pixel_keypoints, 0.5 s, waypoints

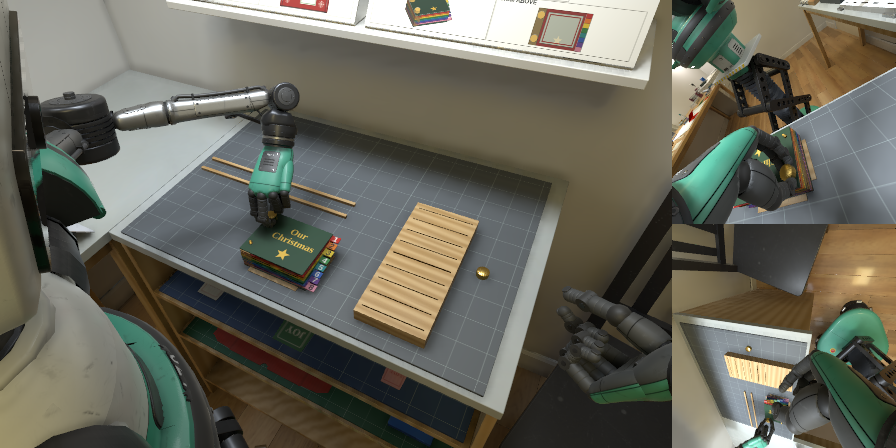R 262 93 493, -42 -53 74, 14 77 63, 6, tips 15 32 124, 15 63 126, 7 44 74, -10 40 66, -21 39 60. L -128 -20 869, 6 71 70, 28 -69 67, 15, tips 16 -32 124, 24 -62 125, 6 -63 124, -10 -41 57, -22 -41 52. Base. Camera 667, -6 -70 -71

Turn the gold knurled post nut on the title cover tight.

R838754499736609496731635502t500500500i500500500m500500500r500500500l500500500 L423410499439473502430493499t499504499i500497500m500496500r500500501l500500501 B500500500
